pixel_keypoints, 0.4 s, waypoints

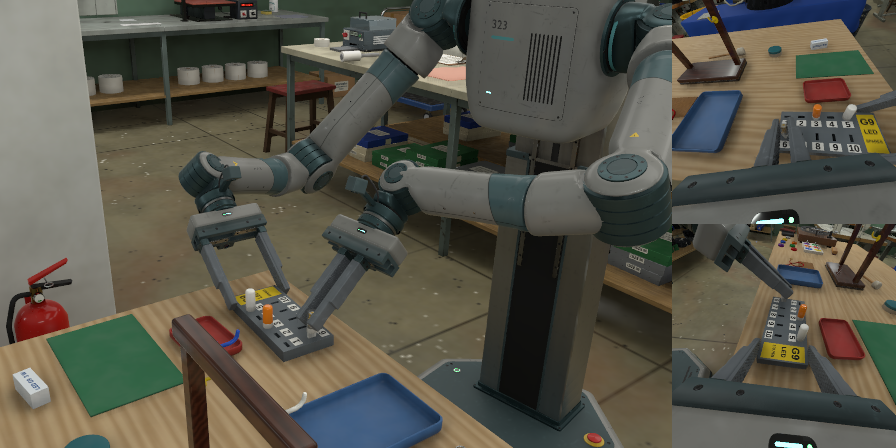R -132 117 1130, 44 80 -41, -84 20 -51, 87. L -37 141 1006, -58 77 -26, -69 -29 66, 14. Camera 573, 2 -92 -39

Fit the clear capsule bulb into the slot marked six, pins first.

R395516500446592498395613502 L520549502468637501481648504
